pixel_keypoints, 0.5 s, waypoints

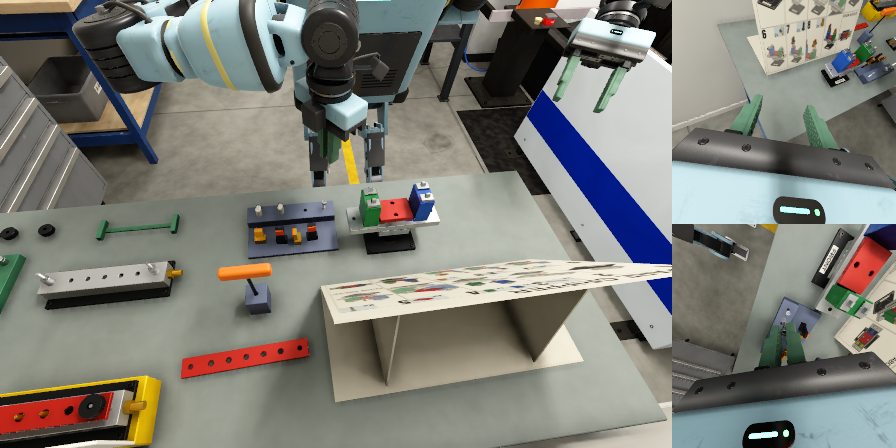R -12 -127 570, -3 56 83, 70 60 -38, 9. L 436 -223 573, -37 92 13, -89 -39 25, 58. Base. Camera 566, 2 -57 -82

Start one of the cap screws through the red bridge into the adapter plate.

R524285446512382447524385462 L773213500 B500500500
